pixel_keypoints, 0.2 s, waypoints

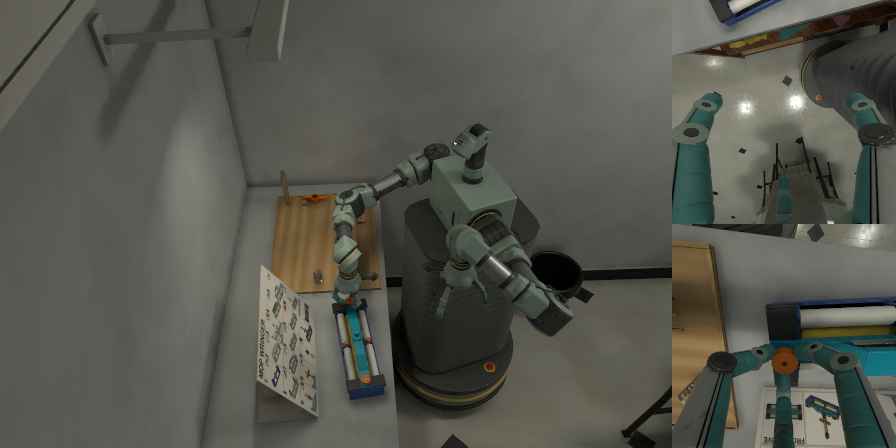R 47 267 1901, 5 70 71, -41 67 -62, 25, tips 0 -20 146, 18 10 146, -19 10 146. L 349 211 1591, 6 70 71, -31 -66 68, 142, tips 0 82 147, 71 -41 147, -71 -41 147. Base. Camera 1624, -6 -70 -71

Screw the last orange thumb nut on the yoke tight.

R511580500510603502515622497t500494500i505503500m495503500 L622567500606576500631639500 B500500500
